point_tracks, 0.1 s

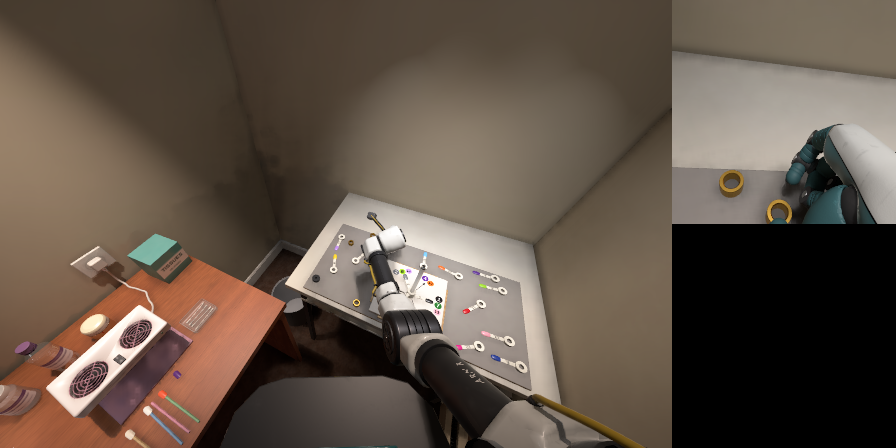R 186 69 915, -29 42 86, 73 -49 48, 17, tips 17 24 107, 17 70 108, 6 44 74, -10 40 66, -22 39 59. Base. Camera 1516, 0 -70 -72
0: (395.8, 228.0, 0.812)
1: (377.5, 242.2, 0.906)
2: (383.3, 237.5, 0.924)
3: (0.017, 0.024, 0.107)
4: (0.017, 0.070, 0.108)
5: (0.006, 0.044, 0.074)
6: (-0.010, 0.040, 0.066)
7: (-0.022, 0.039, 0.059)
base: (0.000, 0.000, 0.000)

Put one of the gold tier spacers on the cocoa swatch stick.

0: (394.6, 229.6, 0.816)
1: (376.7, 243.2, 0.911)
2: (382.7, 238.6, 0.929)
7: (-0.021, 0.039, 0.059)
base: (0.000, 0.000, -0.001)
